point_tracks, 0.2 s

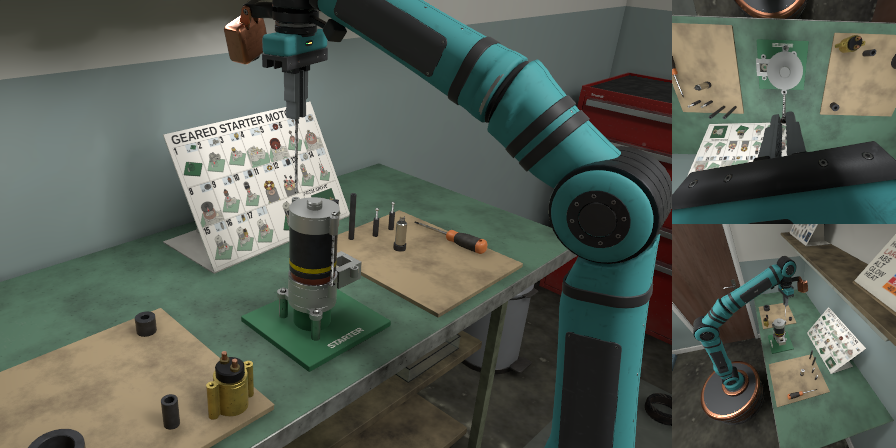R -64 -182 974, -2 90 43, -53 35 -77, 8. Base. Camera 654, 4 -90 -44
0: (295.0, 31.3, 0.922)
1: (300.2, 107.3, 0.984)
2: (290.2, 111.0, 0.963)
base: (0.000, 0.000, 0.000)

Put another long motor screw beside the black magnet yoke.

0: (295.3, 38.9, 0.927)
1: (299.0, 114.5, 0.986)
2: (291.8, 117.2, 0.971)
